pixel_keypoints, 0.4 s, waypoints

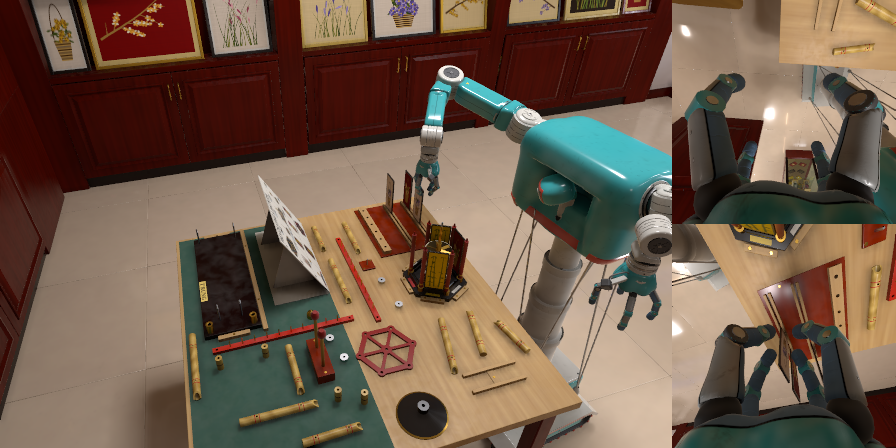R 319 -120 1729, 1 80 61, -67 -44 59, 30, tips 0 -22 123, 21 0 123, 0 22 123, -22 0 124. L 664 194 1126, 2 80 60, -91 -23 34, 106, tips 0 60 123, 59 0 123, 0 -60 124, -60 0 123. Base. Camera 1178, -2 -80 -59

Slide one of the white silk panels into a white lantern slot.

R587394545585443538583429547t500500501i500500500m500500500r500500500 L800566500751610501814636499t500500500i500500500r500500500
